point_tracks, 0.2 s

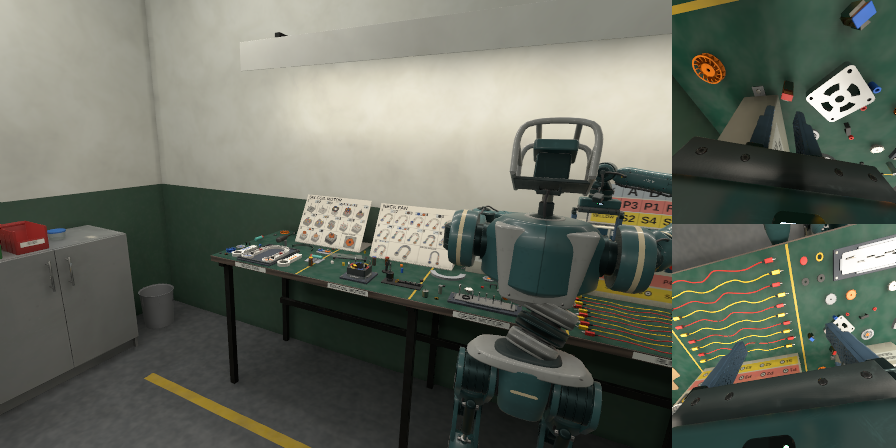R 869 34 1220, -2 97 23, -89 -12 43, 110. L 835 171 1561, -16 89 42, -75 17 -64, 28. Base. Camera 611, 2 -97 -23
0: (598.9, 197.8, 1.192)
1: (615.8, 235.5, 1.192)
2: (569.6, 230.4, 1.248)
10: (539.1, 238.3, 1.511)
11: (525.9, 264.0, 1.546)
12: (530.4, 261.3, 1.577)
base: (0.000, 0.000, 0.000)

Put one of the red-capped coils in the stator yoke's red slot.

10: (538.3, 241.5, 1.515)
11: (525.1, 266.8, 1.551)
12: (529.6, 264.5, 1.579)
